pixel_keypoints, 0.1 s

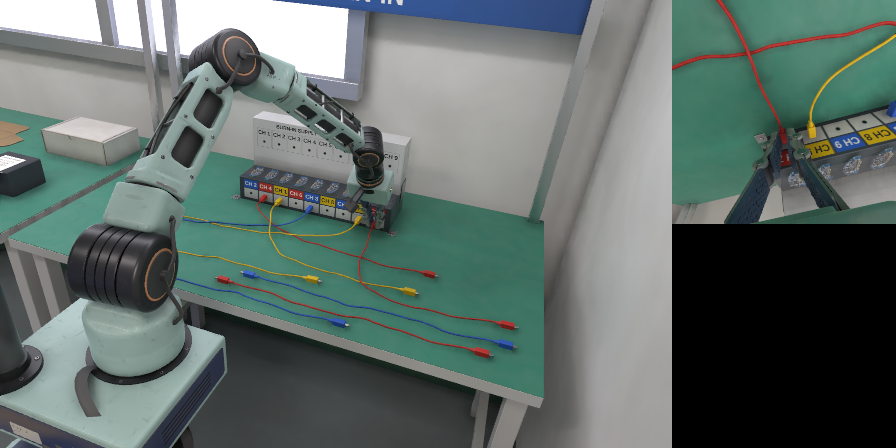R 97 -10 1278, 11 53 84, -94 -22 27, 11. Base. Camera 674, 6 -86 -50

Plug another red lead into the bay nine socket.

R535448509543490510535487508 B500500500
